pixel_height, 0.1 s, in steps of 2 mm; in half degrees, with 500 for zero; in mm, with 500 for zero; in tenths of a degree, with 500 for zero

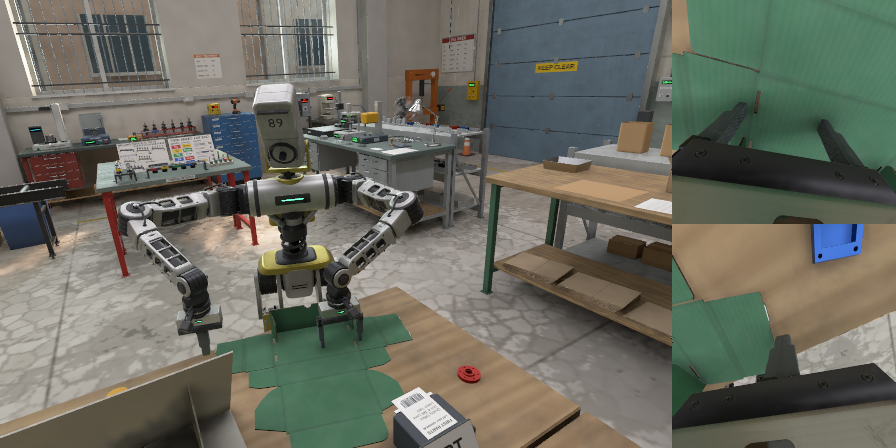R -394 679 907, 0 100 0, -97 1 -23, 0. L -22 706 964, 0 100 0, -97 0 -24, 100. Base. Camera 1541, -2 34 94, 100 5 0

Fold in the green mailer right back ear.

R206352425500501500500 L340342412500502500500 B500500500
